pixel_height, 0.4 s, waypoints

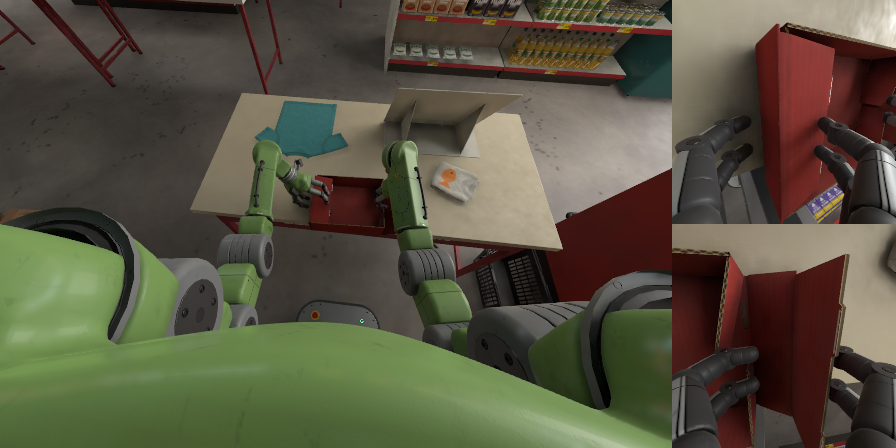R 216 715 417, 18 98 0, 98 -18 -5, 48, tips 18 -32 130, 18 32 131, -18 32 131, -18 -35 131. L -74 720 436, 49 87 -6, 86 -50 -10, 74, tips 19 45 146, 18 -45 146, -18 -45 147, -18 45 147. Base. Camera 768, 0 91 42, 100 0 0

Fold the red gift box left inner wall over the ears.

R392202058499501498498t500500500i500497499m500499499r500501501 L315201036500500504501t500499500i500500500m500500500r500482500 B500500500
